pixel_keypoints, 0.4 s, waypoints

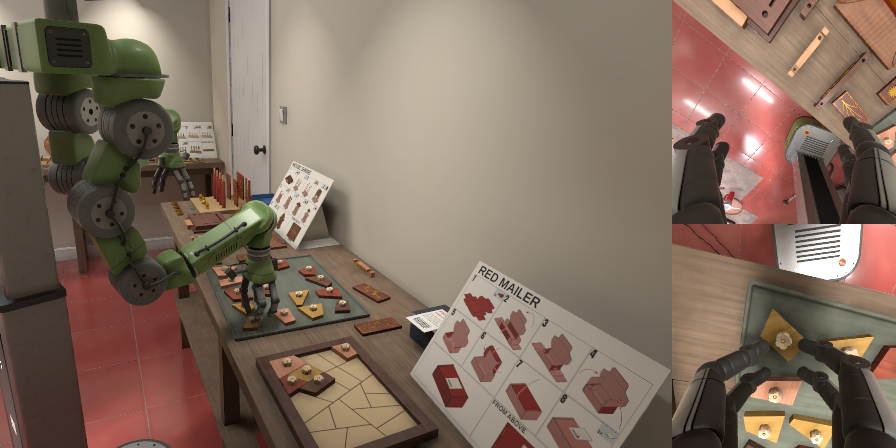R -202 226 1217, -4 95 30, -63 -26 73, 31, tips 18 -23 147, 18 24 147, -18 23 146, -18 -24 147. L -595 -116 1690, -5 95 30, 90 17 -40, 126, tips 18 74 147, 18 -74 147, -18 -74 147, -18 74 147. Base. Camera 640, 4 -95 -30

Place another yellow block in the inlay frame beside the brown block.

R423570503427637505419628500t500502499i500498499m500498499r500503499 L335403500353456500323447500 B500500500
